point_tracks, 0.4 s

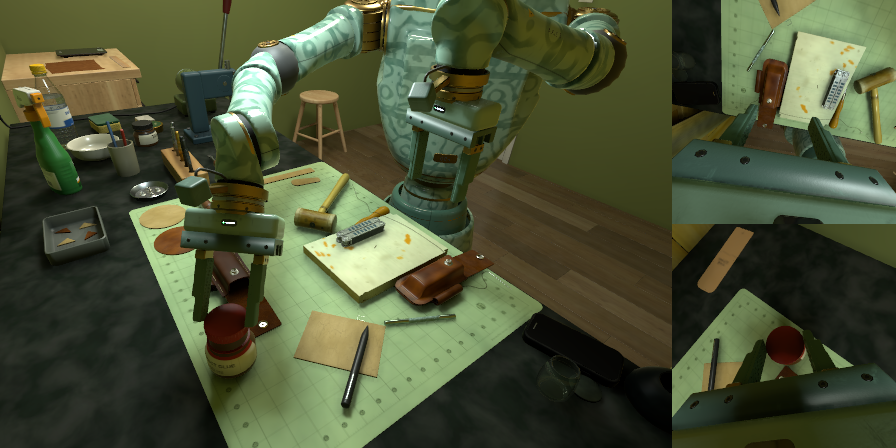R -131 106 435, -9 99 -7, -99 -8 7, 52. L 144 -62 524, -4 83 56, -57 -47 67, 72. Camera 421, 3 -83 -56
0: (236.4, 212.5, 0.443)
1: (254.6, 315.1, 0.432)
2: (196.4, 309.0, 0.437)
10: (453.5, 94.5, 0.457)
11: (412.5, 168.1, 0.554)
12: (460.9, 193.4, 0.493)

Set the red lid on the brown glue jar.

0: (236.7, 214.7, 0.446)
1: (250.7, 316.4, 0.434)
2: (200.9, 311.1, 0.439)
10: (453.6, 94.5, 0.457)
11: (412.6, 168.1, 0.555)
12: (461.0, 193.3, 0.493)
